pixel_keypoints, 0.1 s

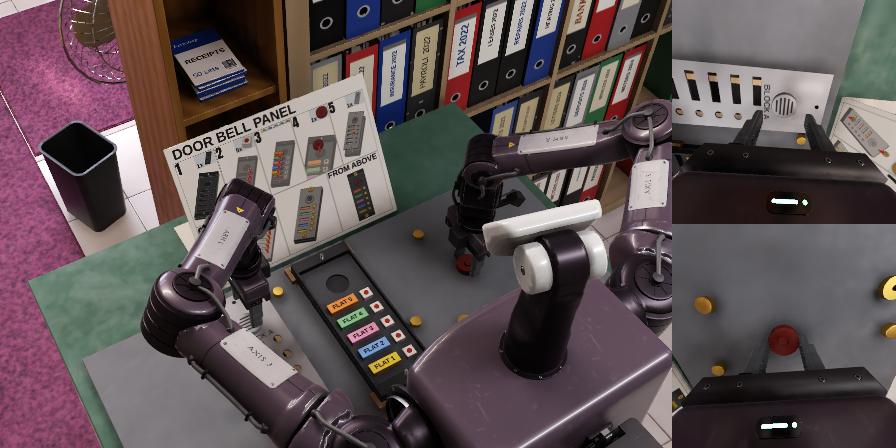R 256 72 1774, 0 64 77, 51 66 -55, 42. L -159 148 1633, 0 64 77, -51 -66 55, 60. Base. Camera 1441, 0 -64 -77

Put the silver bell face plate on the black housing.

R637486492622532491638559493 L407568506402604506422651506 B500500500
